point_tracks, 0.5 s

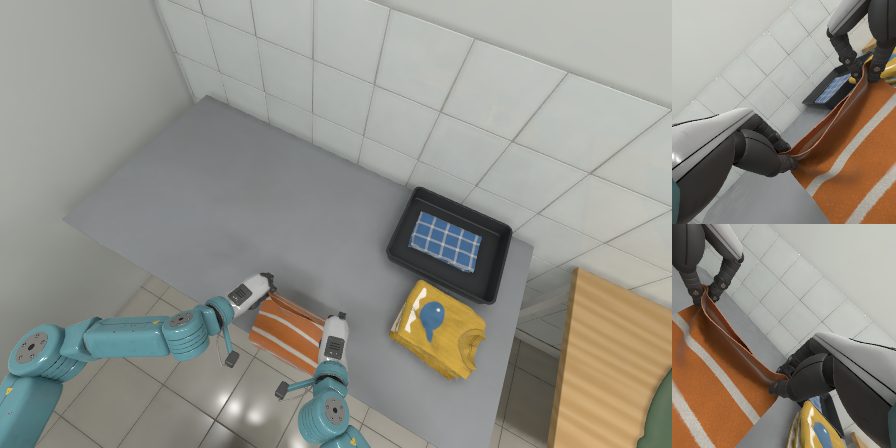R -4 237 718, 3 8 100, 24 -97 7, 0, tips 17 37 126, 21 51 126, 4 47 125. L -160 160 746, 19 16 97, -61 79 -1, 0, tips 16 -39 125, 20 -51 126, 4 -46 125. Base. Camera 1692, 7 -47 -88
0: (330.8, 339.0, 0.598)
1: (332.2, 328.1, 0.717)
2: (334.2, 319.7, 0.719)
3: (0.017, 0.037, 0.126)
4: (0.021, 0.051, 0.126)
5: (0.004, 0.047, 0.125)
10: (245.9, 291.4, 0.630)
11: (266.8, 292.0, 0.746)
12: (271.8, 285.5, 0.746)
13: (0.016, -0.039, 0.125)
14: (0.020, -0.051, 0.126)
15: (0.004, -0.046, 0.125)
base: (0.000, 0.000, 0.000)

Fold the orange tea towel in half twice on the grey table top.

0: (337.0, 327.8, 0.633)
1: (337.2, 318.6, 0.752)
2: (339.2, 310.5, 0.754)
3: (0.016, 0.051, 0.121)
4: (0.020, 0.042, 0.123)
5: (0.004, 0.045, 0.124)
10: (255.2, 283.3, 0.665)
11: (274.2, 284.4, 0.781)
12: (279.0, 278.2, 0.781)
13: (0.018, -0.060, 0.116)
14: (0.020, -0.035, 0.119)
15: (0.004, -0.041, 0.122)
